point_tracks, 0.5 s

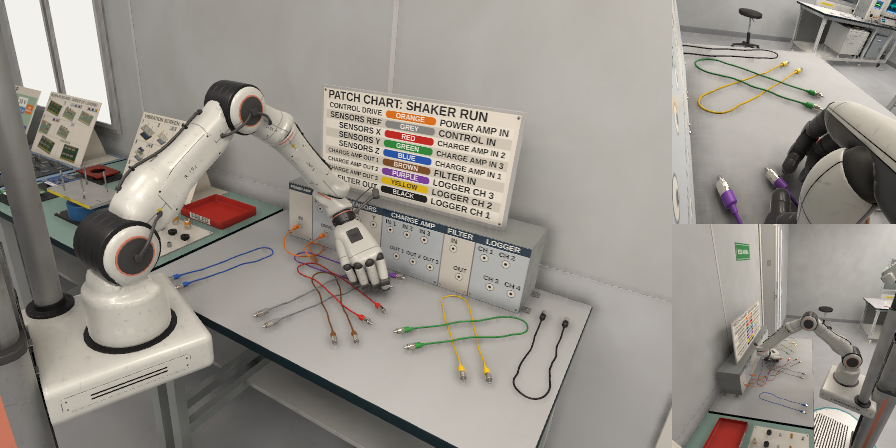R 122 166 1337, 33 84 43, 24 36 -90, 9, tips 25 45 155, 25 89 157, 9 62 105, -14 57 94, -31 56 84. Base. Camera 705, 3 -91 -41
0: (366.7, 247.9, 1.286)
1: (378.3, 281.8, 1.350)
2: (381.7, 286.9, 1.324)
3: (0.025, 0.045, 0.155)
4: (0.025, 0.089, 0.157)
5: (0.009, 0.062, 0.105)
6: (-0.014, 0.057, 0.094)
7: (-0.031, 0.056, 0.084)
base: (0.000, 0.000, 0.000)

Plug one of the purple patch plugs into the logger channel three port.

0: (366.3, 251.2, 1.290)
1: (378.0, 284.8, 1.355)
2: (381.4, 289.9, 1.329)
3: (0.025, 0.044, 0.155)
4: (0.025, 0.088, 0.157)
5: (0.008, 0.062, 0.105)
7: (-0.030, 0.056, 0.084)
